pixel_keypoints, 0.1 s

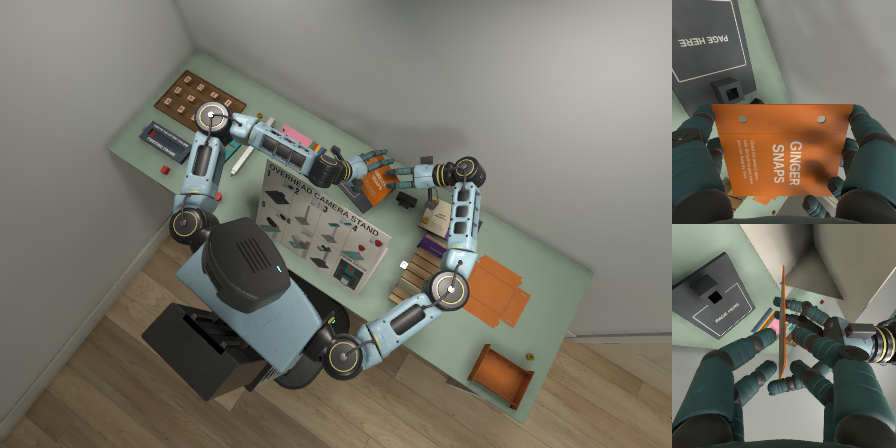R 164 -130 1093, -78 -1 63, -62 14 -77, 13, tips 19 -15 131, 19 15 131, -19 14 131, -19 -16 131. L 109 -158 1144, 64 -10 76, 59 -57 -57, 112, tips 19 66 131, 19 -70 129, -19 -70 129, -19 67 130. Base. Camera 2009, -2 -30 -95

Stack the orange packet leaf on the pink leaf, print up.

R600426489562430487559431493t500499500i500500500m500500500r500501500 L511420500548401502522440498t500492503i500508503m500508503r500496501 B500500500
